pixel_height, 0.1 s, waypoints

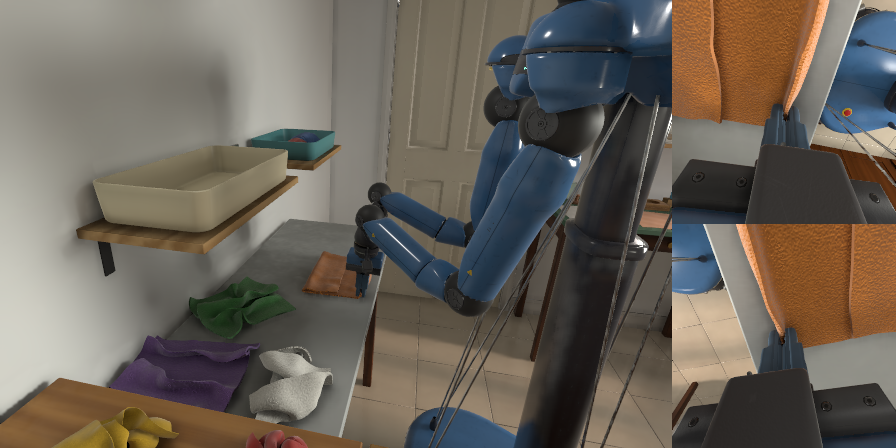R 129 559 1169, -7 100 -3, -97 -6 22, 5. L 85 560 960, -5 100 6, 97 7 -22, 4. Base. Camera 577, 1 35 94, 100 -2 0

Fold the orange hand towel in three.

R367250048501500507501 L359281047502500507496 B500501500
